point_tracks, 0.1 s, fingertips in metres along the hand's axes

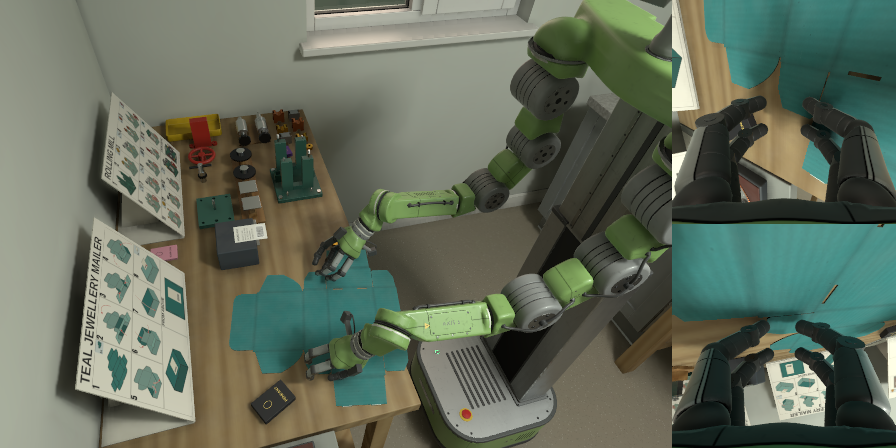R -37 125 1260, -66 68 32, 23 58 -78, 28, tips 19 -23 147, 18 21 147, -18 21 147, -18 -21 147. L -35 338 1060, -59 51 63, 80 22 56, 39, tips 18 28 147, 18 -27 146, -18 -27 146, -18 29 147. Base. Camera 1893, 4 -69 -72
0: (350.8, 238.9, 1.222)
1: (320.1, 262.3, 1.278)
2: (323.6, 273.7, 1.241)
3 thumb: (0.019, -0.023, 0.147)
4 index: (0.018, 0.021, 0.147)
5 middle: (-0.018, 0.021, 0.147)
6 ring: (-0.018, -0.021, 0.147)
10: (351.3, 350.4, 0.985)
11: (330.3, 368.2, 1.077)
12: (309.5, 367.1, 1.043)
13 thumb: (0.018, 0.028, 0.147)
14 index: (0.018, -0.027, 0.146)
15 middle: (-0.018, -0.027, 0.146)
16 ring: (-0.018, 0.029, 0.147)
base: (0.000, 0.000, 0.000)

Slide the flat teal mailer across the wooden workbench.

0: (347.8, 237.9, 1.226)
1: (317.4, 261.4, 1.282)
2: (320.7, 272.4, 1.246)
3 thumb: (0.019, -0.021, 0.146)
10: (351.3, 353.3, 0.983)
11: (330.4, 371.0, 1.075)
12: (309.6, 369.9, 1.042)
16 ring: (-0.018, 0.036, 0.148)
